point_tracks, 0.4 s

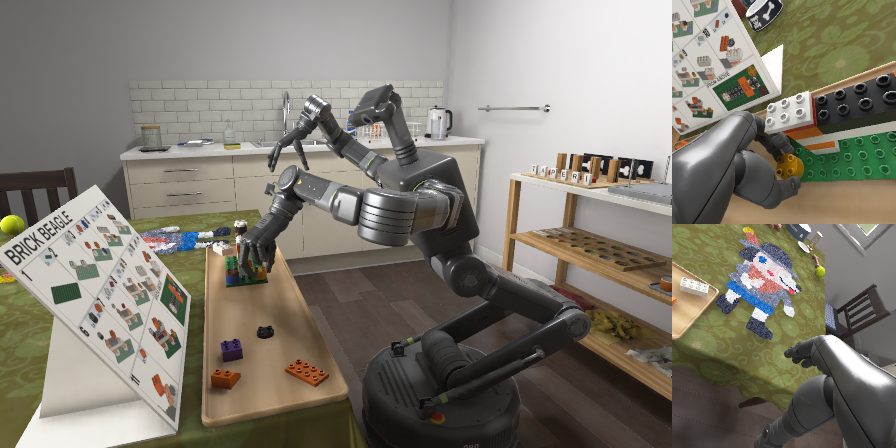R -159 -191 1431, 2 96 27, -99 5 -12, 96, tips 15 -12 123, 21 106 124, 4 106 125, -13 107 122, -28 104 102. L -181 108 995, 1 96 29, 79 -18 59, 24, tips 15 -26 124, 24 -65 126, 6 -65 125, -10 -43 56, -22 -42 51. Base. Camera 403, -2 -96 -27
0: (286.6, 131.0, 1.399)
1: (305.4, 166.3, 1.438)
2: (271.2, 167.6, 1.424)
3: (0.015, -0.012, 0.123)
4: (0.021, 0.106, 0.124)
5: (0.004, 0.106, 0.125)
6: (-0.013, 0.107, 0.122)
7: (-0.028, 0.104, 0.102)
10: (255.5, 220.0, 0.960)
11: (266.7, 266.4, 1.008)
12: (250.1, 271.0, 0.982)
13: (0.015, -0.026, 0.124)
14: (0.024, -0.065, 0.126)
15: (0.006, -0.065, 0.125)
16: (-0.010, -0.043, 0.056)
17: (-0.022, -0.042, 0.051)
base: (0.000, 0.000, 0.000)

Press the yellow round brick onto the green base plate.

0: (286.5, 131.1, 1.398)
1: (305.3, 166.4, 1.438)
2: (271.1, 167.7, 1.424)
10: (256.3, 221.5, 0.961)
11: (264.8, 268.5, 1.004)
12: (253.8, 271.6, 0.986)
13: (0.018, -0.046, 0.118)
14: (0.022, -0.053, 0.122)
15: (0.005, -0.057, 0.122)
16: (-0.010, -0.044, 0.056)
17: (-0.022, -0.042, 0.050)
